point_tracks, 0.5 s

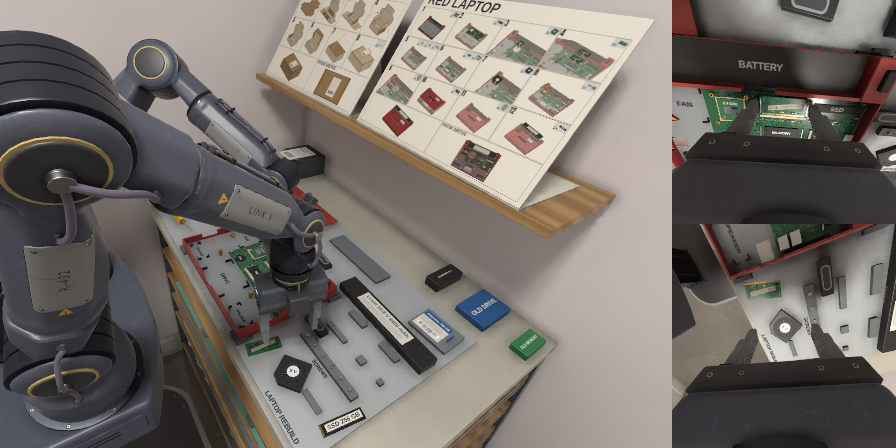R -82 182 649, -10 82 56, 92 -15 38, 77. L -137 92 879, -10 83 55, 59 49 -64, 73. Base. Camera 620, 10 -83 -55
0: (290.7, 275.4, 0.582)
1: (261.5, 333.3, 0.631)
2: (314.4, 319.4, 0.667)
10: (278.4, 219.4, 0.813)
11: (287.5, 272.7, 0.850)
12: (268.5, 250.9, 0.909)
base: (0.000, 0.000, 0.000)

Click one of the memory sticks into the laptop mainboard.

0: (290.7, 275.4, 0.582)
1: (261.5, 333.3, 0.631)
2: (314.4, 319.5, 0.667)
10: (278.6, 219.0, 0.812)
11: (282.9, 267.1, 0.862)
12: (272.6, 255.3, 0.894)
